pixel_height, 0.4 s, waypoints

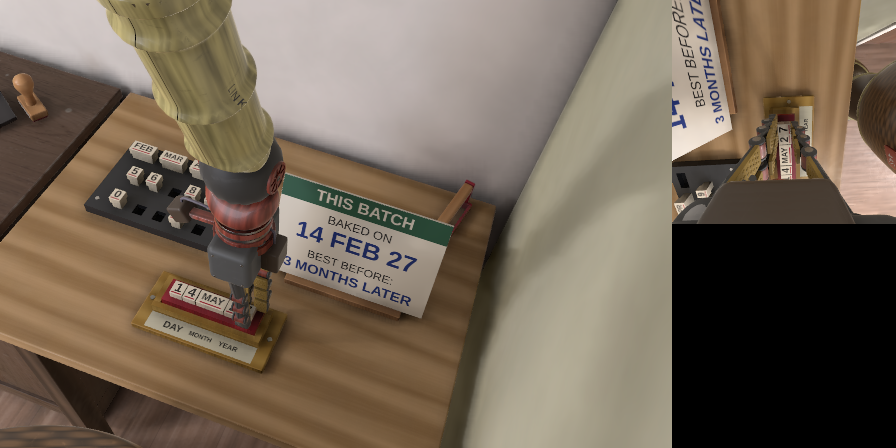R -57 726 409, -1 100 -2, -33 -2 -94, 19. Camera 785, 7 79 61, 100 -8 0

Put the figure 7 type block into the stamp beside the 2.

R247308053500500500521
